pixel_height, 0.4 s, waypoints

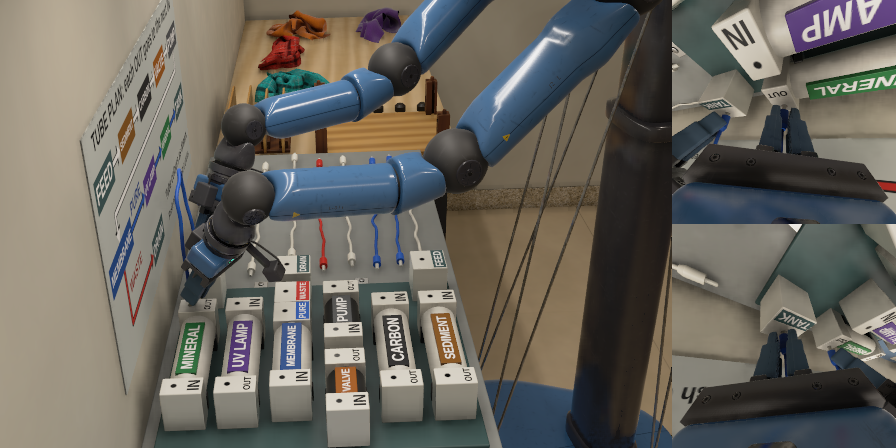R -246 748 1283, -35 86 -37, 73 0 -69, 13. L -240 744 1154, -46 85 26, -48 0 -88, 13. Base. Camera 848, -1 48 88, 100 3 0

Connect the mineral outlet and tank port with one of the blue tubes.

R202260083502527497487 L196300084499472496487 B500500500
